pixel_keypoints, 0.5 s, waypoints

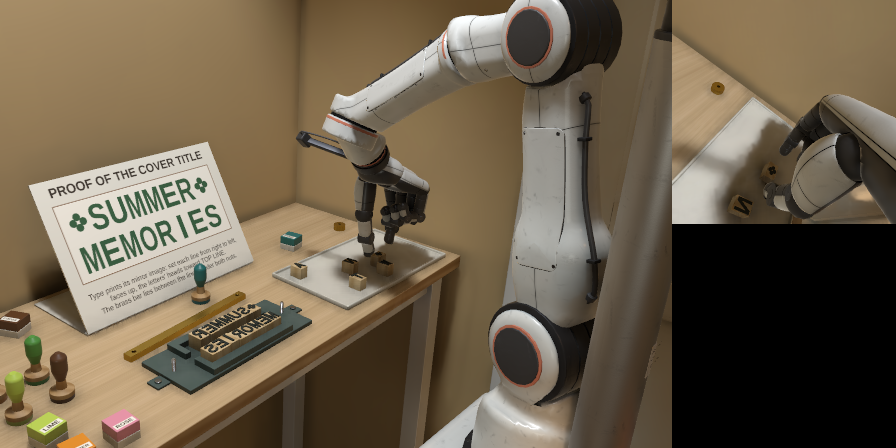R 82 30 1319, -4 92 39, 60 -29 74, 28, tips 21 32 177, 22 101 178, 9 62 105, -14 57 93, -30 56 84. Base. Camera 571, 5 -93 -37

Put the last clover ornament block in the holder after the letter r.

R546435502535531501550517504t500500500i500500500m500500500r500500500l500500500 B500500500
